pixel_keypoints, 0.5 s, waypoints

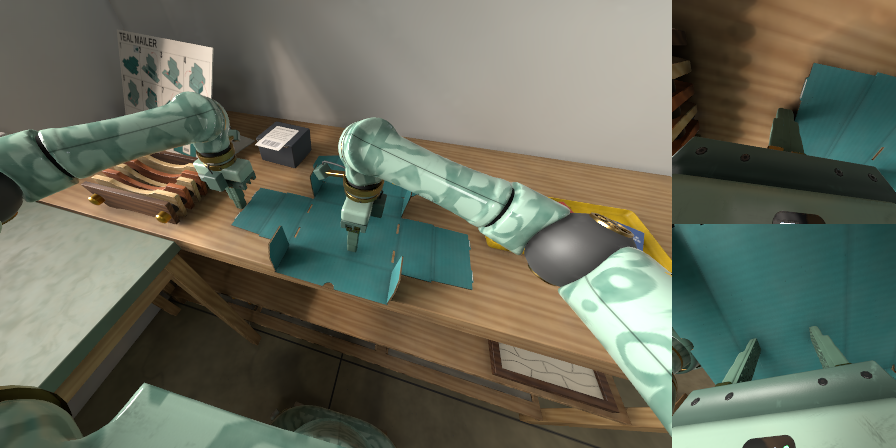R 46 18 497, 0 64 77, 30 -73 61, 70. L -238 -53 558, 1 64 77, 96 22 -19, 0. Base. Head 14 50. Camera 408, 0 -64 -77

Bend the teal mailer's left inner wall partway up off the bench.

R525455522515537521524495512 L385405506408467505401465505 B500500500
